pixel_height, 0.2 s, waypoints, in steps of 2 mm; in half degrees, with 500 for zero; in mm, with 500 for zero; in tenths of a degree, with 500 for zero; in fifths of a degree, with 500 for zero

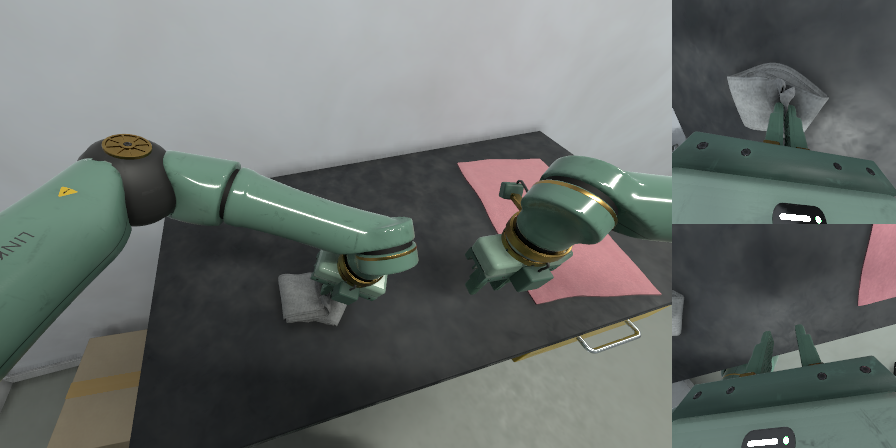R 242 411 230, -2 100 10, 98 0 18, 32. L -12 481 257, -36 92 18, 91 38 -16, 4. Base. Head 0 49. Camera 1364, 0 75 66, 100 0 0

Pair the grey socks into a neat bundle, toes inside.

R484283476 L330289441499500498498 B500500500 E500500
